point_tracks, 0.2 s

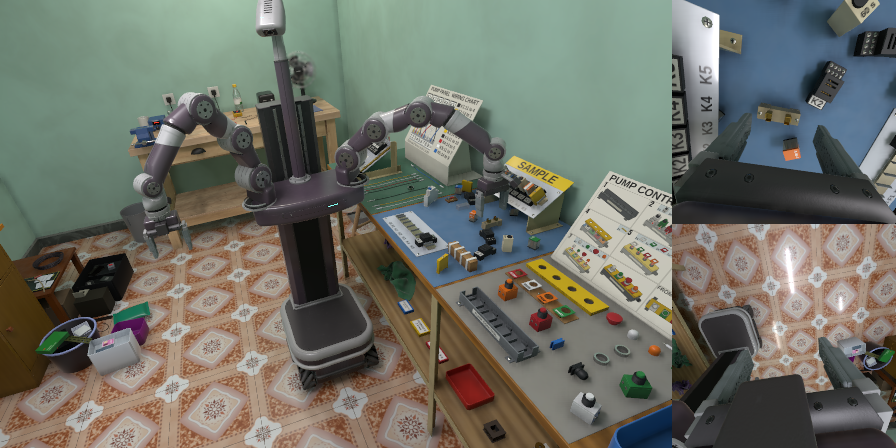R -521 80 1223, 10 86 51, -94 24 -22, 94. L 553 -52 1361, 14 86 49, -94 28 -22, 86. Base. Camera 776, -10 -86 -51
0: (159.4, 215.6, 1.162)
1: (190.3, 243.5, 1.235)
2: (153.2, 252.8, 1.210)
10: (492.5, 177.3, 1.302)
11: (477.6, 212.3, 1.349)
12: (502.8, 204.3, 1.372)
base: (0.000, 0.000, 0.000)

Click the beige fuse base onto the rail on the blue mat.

0: (159.3, 215.7, 1.162)
1: (190.2, 243.6, 1.235)
2: (153.2, 252.9, 1.210)
10: (494.3, 180.3, 1.310)
11: (479.9, 215.1, 1.358)
12: (504.9, 206.7, 1.381)
